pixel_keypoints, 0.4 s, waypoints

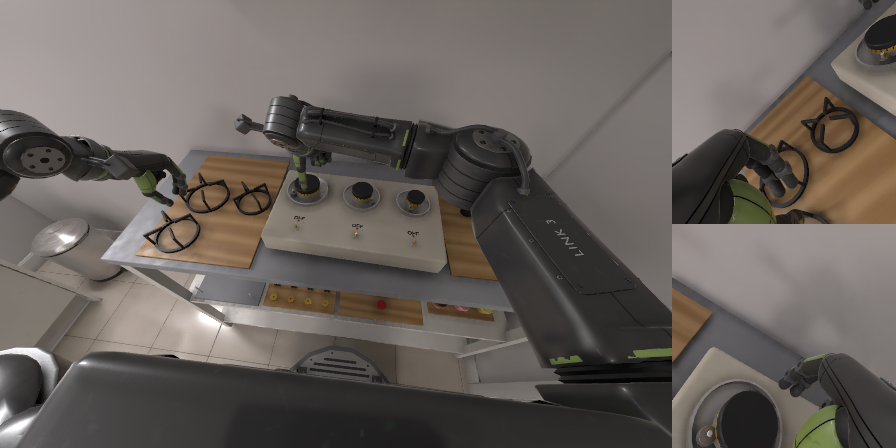R -67 -134 588, 0 59 81, 27 -78 57, 78, tips 15 0 125, 24 93 125, 7 94 125, -10 41 63, -22 40 56. L -363 -63 500, -5 59 81, -24 78 -58, 18, tips 15 -30 124, 24 -64 125, 6 -63 125, -10 -40 66, -21 -39 59. Base. Camera 546, 0 -59 -80

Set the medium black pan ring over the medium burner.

R529358378520452389527407409t500500500i500500500m500500500r500500502l500499504 L285415598312471601325460583t500500500i500500500m500500500r500500499l501500500 B500500500
